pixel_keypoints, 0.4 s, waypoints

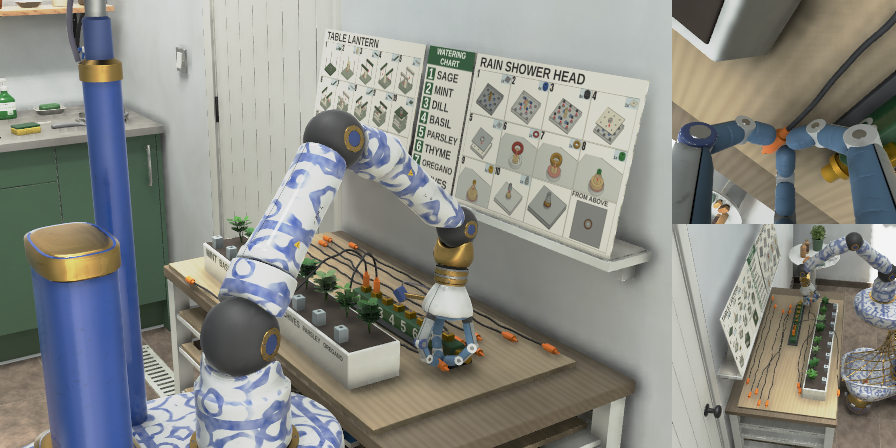R 189 253 1584, -11 99 9, 78 2 62, 10, tips 0 -17 133, 9 6 132, -10 7 131. Base. Camera 1623, 0 -95 -31

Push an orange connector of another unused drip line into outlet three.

R611605499598703504606701500t500512492i491491491m505492495 B500500500
